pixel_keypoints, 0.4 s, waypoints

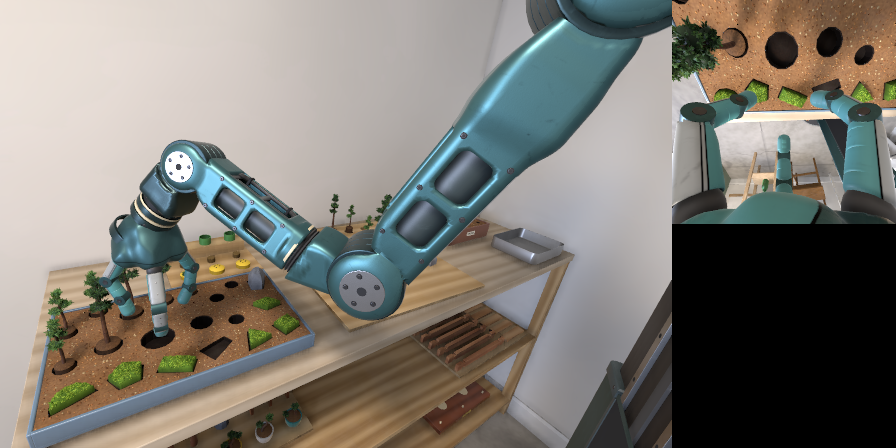R -277 133 505, -10 92 37, 99 9 6, 71, tips 0 -44 152, 38 22 152, -38 22 153. Base. Camera 477, 10 -92 -37

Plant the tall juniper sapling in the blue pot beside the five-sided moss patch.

R401460693380545698426559657t500500500i501500500m500500500 B500500500
